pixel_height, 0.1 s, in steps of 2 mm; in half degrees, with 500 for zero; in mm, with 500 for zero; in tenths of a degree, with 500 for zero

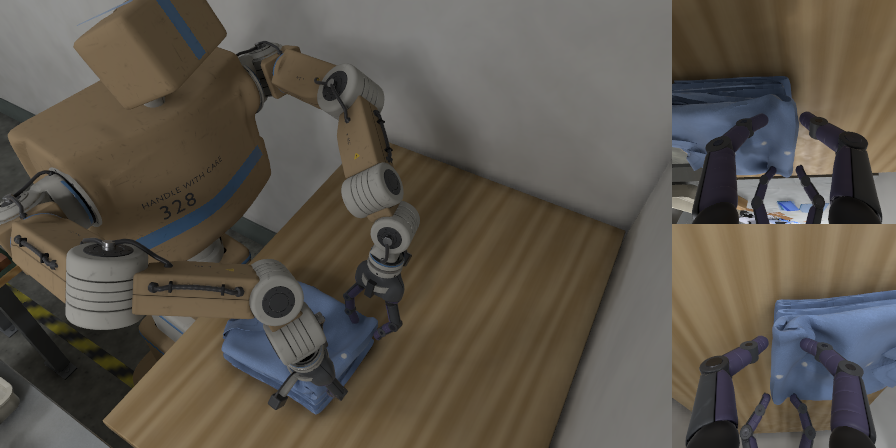R -45 857 410, 9 98 17, -79 -3 61, 37, tips 0 -27 146, 0 27 146. L 43 857 521, -17 97 -17, 79 3 -62, 36, tips 0 27 146, 0 -26 147. Base. Camera 1744, -1 74 67, 100 2 0

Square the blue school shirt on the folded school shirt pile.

R320382443499500498499t500500500i500500500 L368324444499499498499t500500500i500500500
